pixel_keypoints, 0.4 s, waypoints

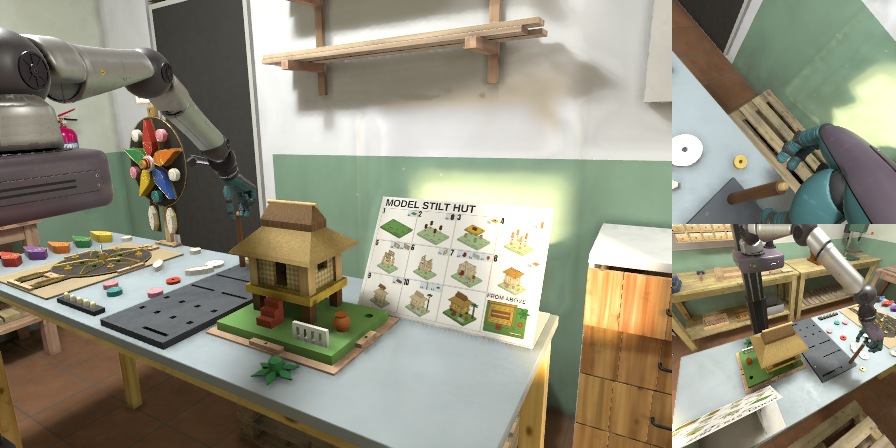R -299 -28 1420, 4 99 17, 32 -17 93, 51, tips 15 16 124, 24 82 126, 7 82 125, -10 40 66, -21 39 60. Base. Camera 455, -4 -97 -23

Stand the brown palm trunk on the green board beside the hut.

R400446506399507515407502498t501512498i500489499m499489498r500500500l500500499 B499500500
